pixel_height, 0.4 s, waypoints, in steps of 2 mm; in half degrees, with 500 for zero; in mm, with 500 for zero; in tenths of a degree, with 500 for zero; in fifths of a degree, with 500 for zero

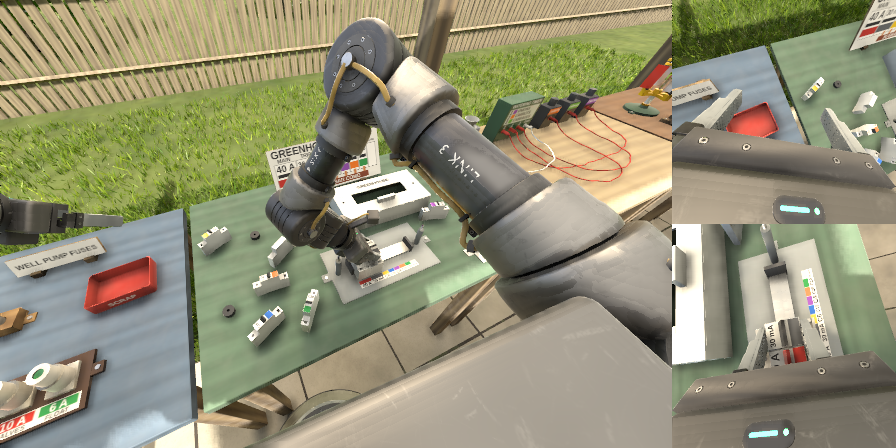R 91 527 377, 59 76 27, 41 1 -91, 45. L -482 348 321, 9 76 64, 99 0 -14, 110. Base. Head -20 49. Camera 1454, 0 75 66, 100 0 0

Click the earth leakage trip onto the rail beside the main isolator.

R369249461500500500490 L088216553500500500500
